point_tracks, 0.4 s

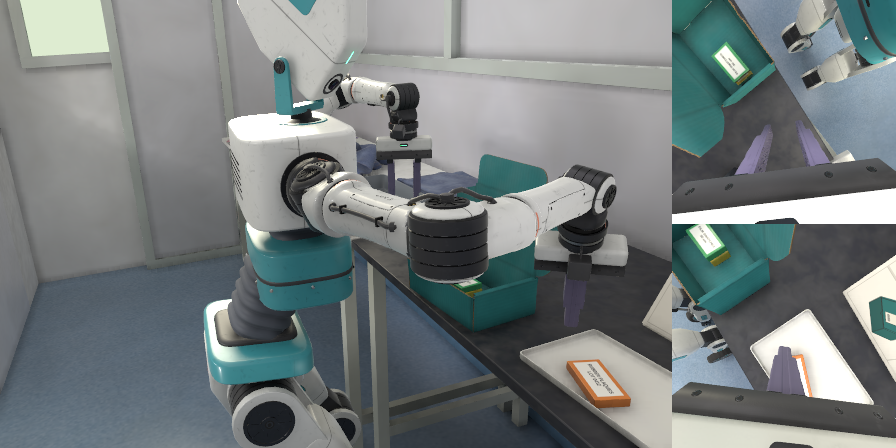R 400 158 958, 15 80 58, 94 6 -34, 0. L 167 -47 1379, 5 94 32, -100 2 10, 44. Base. Camera 575, -5 -94 -32
0: (576.8, 262.1, 0.889)
1: (564.0, 315.3, 0.962)
2: (576.8, 316.7, 0.955)
10: (402.9, 155.4, 1.340)
11: (390.3, 204.1, 1.382)
12: (416.7, 203.4, 1.375)
base: (0.000, 0.000, 0.000)

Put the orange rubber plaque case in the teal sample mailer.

0: (588.4, 267.9, 0.872)
1: (564.3, 321.2, 0.948)
2: (593.3, 323.3, 0.937)
10: (402.8, 155.3, 1.340)
11: (390.3, 204.0, 1.382)
12: (416.7, 203.3, 1.375)
